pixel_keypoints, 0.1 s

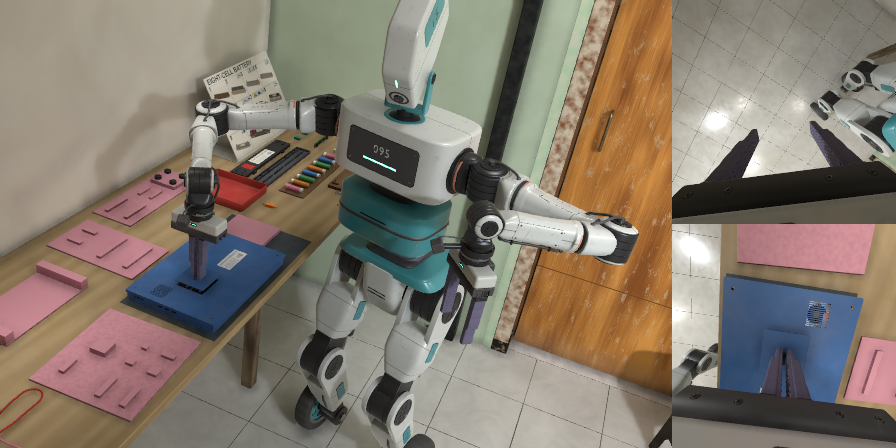R -342 120 1740, -11 85 51, -90 -30 30, 7. L 258 211 1503, -13 85 51, -27 -53 80, 94. Base. Camera 1094, 12 -85 -51

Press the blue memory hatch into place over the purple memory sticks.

R362513500365575501359571500 B500500500
